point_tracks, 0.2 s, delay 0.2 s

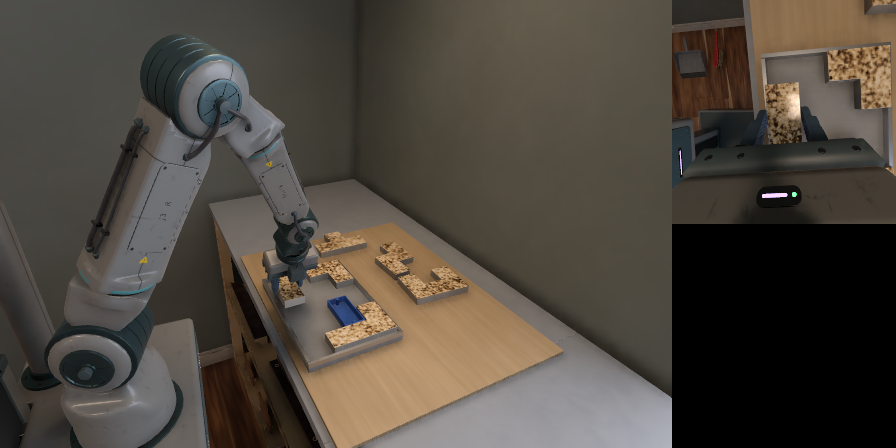R -113 140 946, -16 65 74, 90 -20 38, 48. Base. Camera 628, 0 -89 -45
0: (290.6, 252.2, 0.857)
1: (272.2, 287.2, 0.933)
2: (300.0, 279.6, 0.959)
base: (0.000, 0.000, 0.000)

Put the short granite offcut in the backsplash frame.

0: (292.6, 256.2, 0.862)
1: (275.4, 289.4, 0.940)
2: (299.0, 283.2, 0.962)
